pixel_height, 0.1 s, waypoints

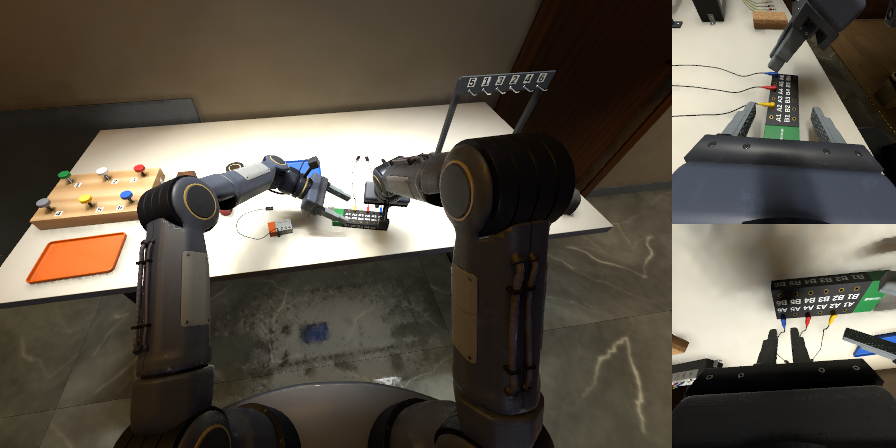R 133 570 564, 6 87 50, -99 0 12, 18. L 25 581 558, 86 50 -10, -12 0 -99, 80. Camera 632, 0 76 65, 100 0 0

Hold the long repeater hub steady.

R382203062499500500500 L344209045
